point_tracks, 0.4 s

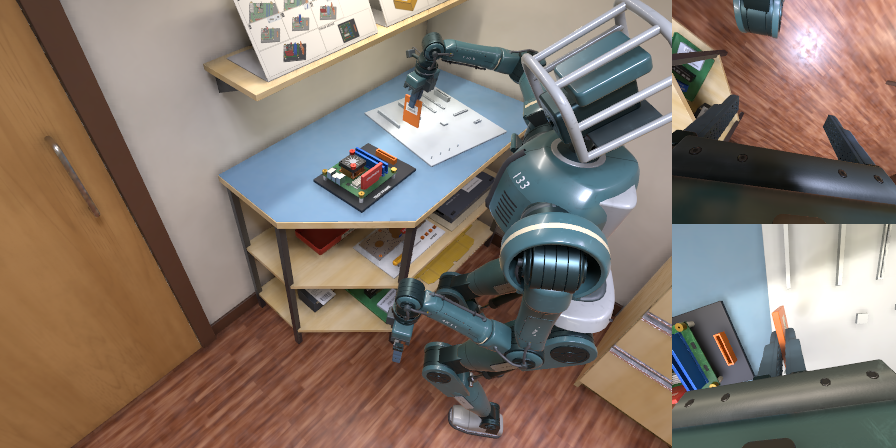R 259 -404 1397, -12 56 82, 75 -49 44, 6. L 175 305 1118, 2 68 73, -31 70 -65, 110. Base. Camera 1697, -2 -68 -73
0: (423.3, 71.2, 1.298)
1: (410.1, 103.4, 1.391)
2: (415.3, 100.5, 1.402)
10: (405.1, 313.5, 1.030)
11: (395.1, 359.2, 1.076)
12: (405.2, 316.6, 1.160)
base: (0.000, 0.000, 0.000)

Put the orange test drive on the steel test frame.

0: (406.0, 89.5, 1.246)
1: (393.9, 121.6, 1.339)
2: (397.9, 119.1, 1.349)
10: (405.1, 313.5, 1.030)
11: (395.1, 359.2, 1.075)
12: (405.2, 316.6, 1.159)
